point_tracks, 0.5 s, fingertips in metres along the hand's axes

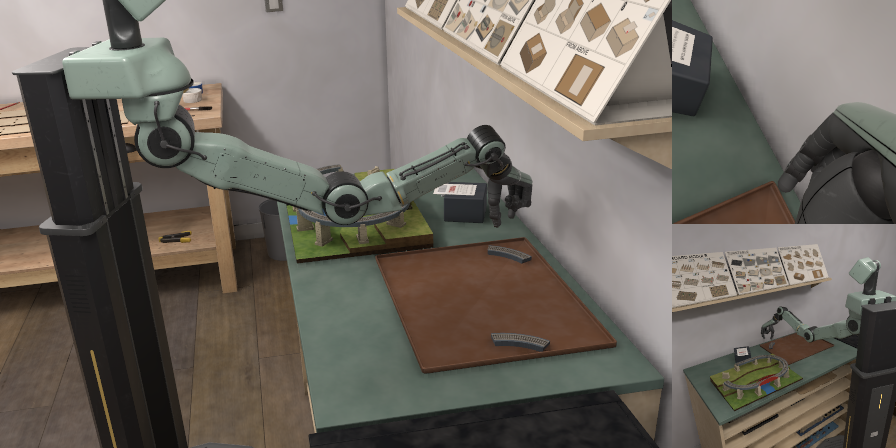R 422 -20 1840, 5 89 44, 72 -34 61, 25, tips 20 26 149, 20 86 151, 8 52 90, -13 49 79. Base. Camera 876, -6 -91 -42
0: (506.4, 170.6, 1.786)
1: (498.6, 218.0, 1.826)
2: (508.9, 212.0, 1.853)
3 thumb: (0.020, 0.026, 0.149)
4 index: (0.020, 0.086, 0.151)
5 middle: (0.008, 0.052, 0.090)
6 ring: (-0.013, 0.049, 0.079)
base: (0.000, 0.000, 0.000)

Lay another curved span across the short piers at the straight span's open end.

0: (510.3, 196.0, 1.783)
1: (504.5, 243.5, 1.820)
2: (513.5, 236.6, 1.849)
4 index: (0.020, 0.086, 0.150)
